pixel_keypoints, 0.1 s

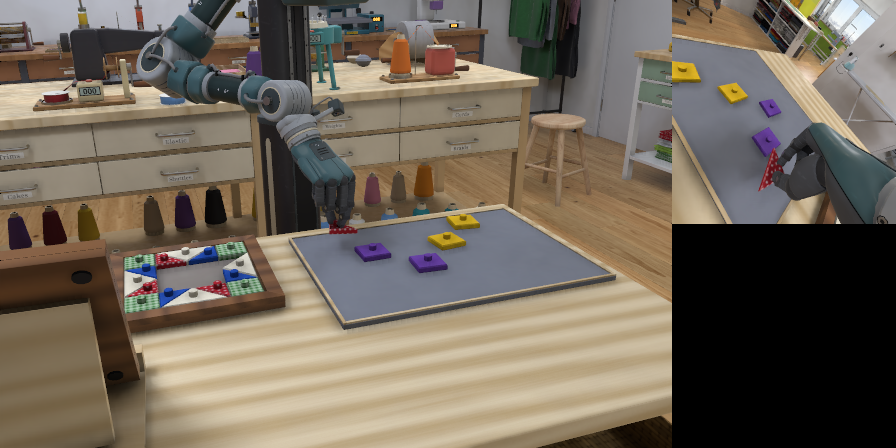R 1 -10 1098, 5 93 36, 66 24 -71, 1, tips 15 34 124, 17 57 125, 7 44 66, -9 40 58, -21 40 53. Base. Camera 458, -2 -93 -36

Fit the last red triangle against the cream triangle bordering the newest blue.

R471394469474496469477500470t502514496i502486494m500500498r499501499l500501499 B500500500
